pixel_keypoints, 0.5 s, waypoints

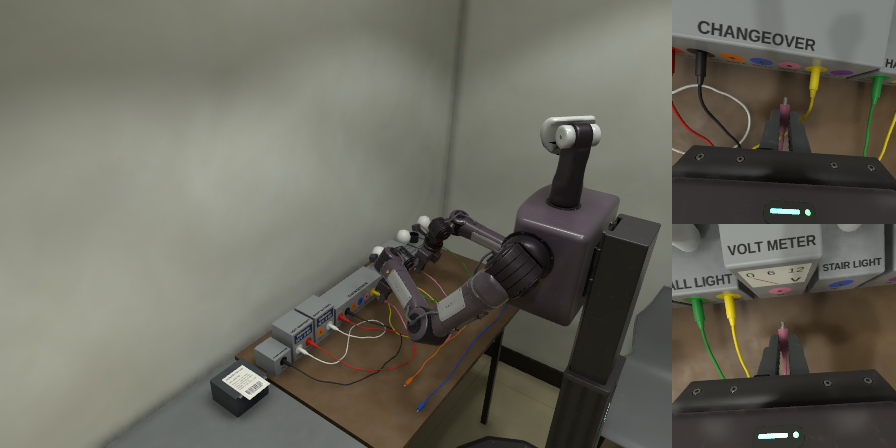R 316 170 1959, -25 73 63, 65 -36 67, 10. L 163 258 1789, -22 70 68, 61 -44 66, 10. Base. Camera 1132, -1 -88 -47

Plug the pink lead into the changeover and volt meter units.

R590535508578570509580567506 L552580511544610509541614513 B500500500
